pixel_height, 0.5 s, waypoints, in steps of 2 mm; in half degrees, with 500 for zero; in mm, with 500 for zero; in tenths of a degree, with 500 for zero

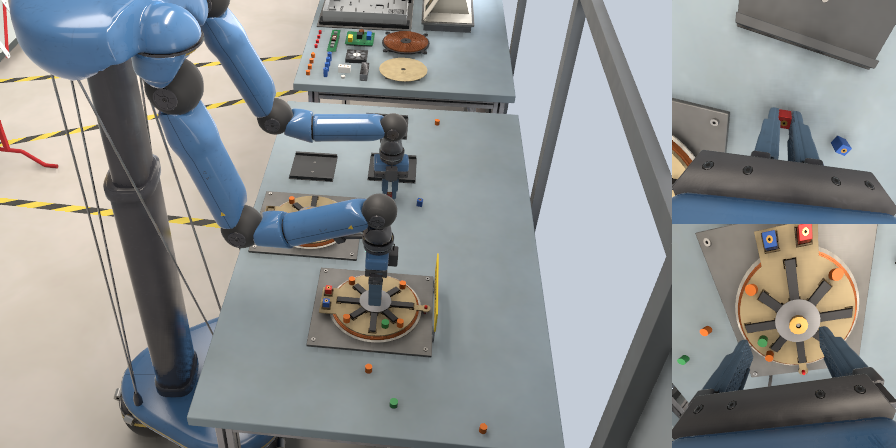R 92 1203 1188, 0 100 0, 10 0 100, 86. L 153 1293 1650, 0 100 0, 100 0 -2, 16. Base. Camera 2174, 0 65 76, 100 0 0

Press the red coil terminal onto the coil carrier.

R375285486 L385186453500500500484 B500500500
